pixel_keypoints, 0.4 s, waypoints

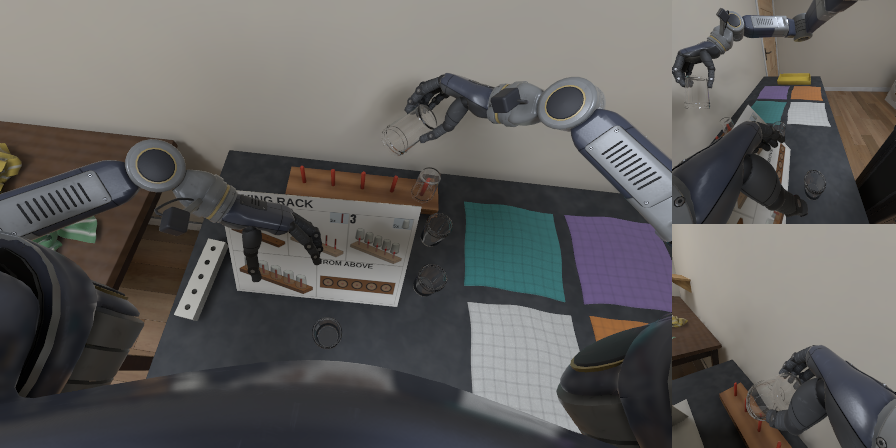R 159 -199 583, -56 32 77, -34 -93 14, 50, tips 15 12 125, 21 76 126, 3 77 126, -12 71 121, -28 72 110. L -83 70 508, 21 82 53, -95 29 -8, 89, tips 15 5 124, 21 -98 125, 4 -99 125, -12 -99 121, -28 -99 105. Base. Head 6 64. Camera 800, 0 -43 -90

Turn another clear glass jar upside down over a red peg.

R611283577585368583569339585t500523496i500487498m502492498r500500501l500500500 L457549498436606567500614523t500501500i500500500m500500500r500500500l500500500 B500500500 E500500
